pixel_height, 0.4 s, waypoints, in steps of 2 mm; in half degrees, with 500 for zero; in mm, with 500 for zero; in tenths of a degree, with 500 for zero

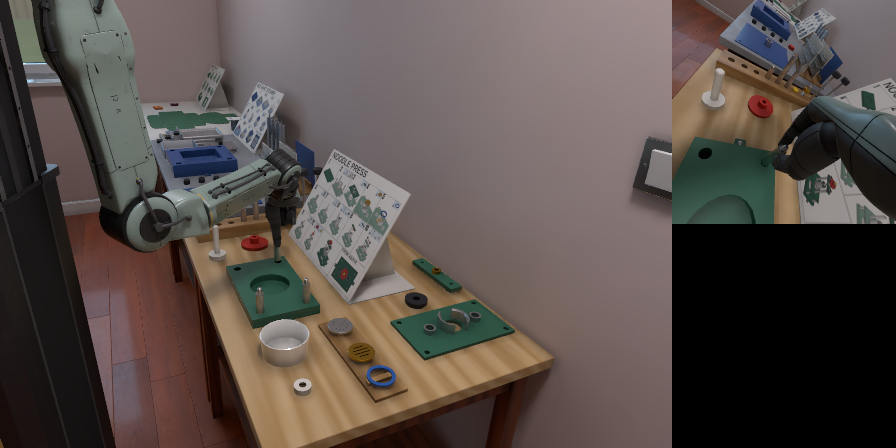R -140 543 1130, -1 100 1, -6 -1 100, 4, tips 19 40 148, 21 71 150, 8 54 76, -13 51 68. Base. Camera 1397, 1 40 91, 100 -3 0

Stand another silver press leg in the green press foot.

R277240422501501501496t501511497i502490497m500500500r500500500
